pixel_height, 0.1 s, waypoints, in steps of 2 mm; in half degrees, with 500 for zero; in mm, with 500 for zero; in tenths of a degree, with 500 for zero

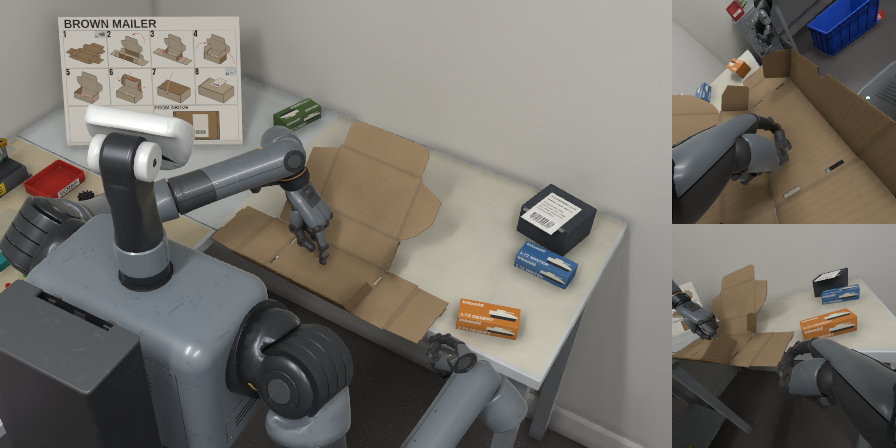R 188 1214 962, -72 60 34, 49 8 87, 0, tips 35 77 94, 29 110 120, 6 40 64, -13 37 59. L -43 1207 1280, -19 97 12, -83 -23 50, 0, tips 36 -78 95, 29 -109 120, 6 -40 65, -13 -38 60. Base. Camera 2035, 2 67 74, 100 -2 0

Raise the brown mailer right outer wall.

R409373385501500502500t500500500i500500500m500500500r500499501 L300244407502499505500t500500500i500503502m500500500r500501500 B500500500
